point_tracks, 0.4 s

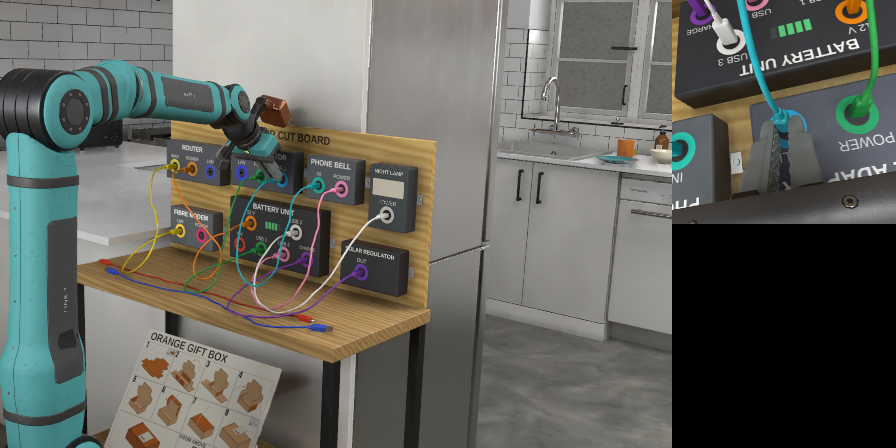R -141 -113 1972, 40 60 69, -79 -15 59, 9. Camera 545, 4 -98 -20
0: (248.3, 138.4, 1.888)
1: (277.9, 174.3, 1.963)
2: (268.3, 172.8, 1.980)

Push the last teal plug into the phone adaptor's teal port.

0: (252.0, 139.4, 1.899)
1: (280.2, 174.4, 1.976)
2: (273.7, 173.4, 1.988)
